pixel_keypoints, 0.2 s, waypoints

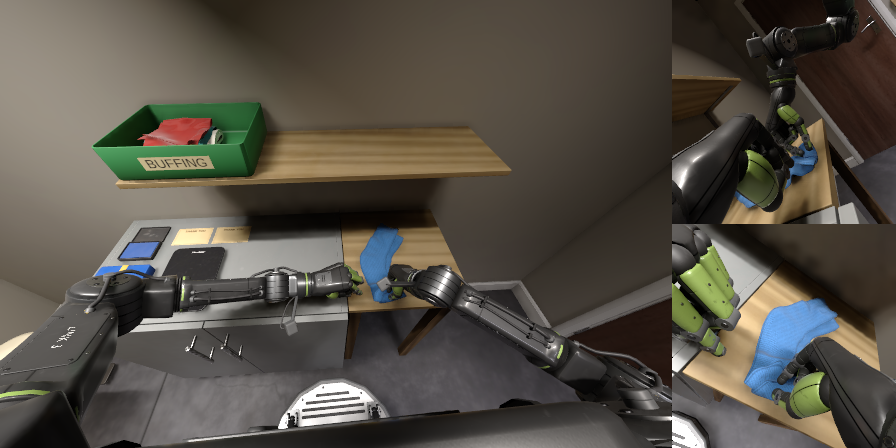R 158 198 646, -13 75 65, -5 -66 75, 0, tips 15 37 124, 16 58 125, 7 43 73, -10 40 65, -22 39 58. L 63 186 617, 68 40 62, -72 54 44, 0, tips 21 -44 80, 18 -46 124, 6 -43 74, -10 -40 66, -22 -38 60. Base. Camera 1440, 0 -67 -74

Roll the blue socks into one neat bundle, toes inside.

R565555522554605501552596503t500502500i500500500m500500500r500500499l500500499 L491584500519601500524597500t500499501i500499501m500500500r500500500l500500500 B500500500
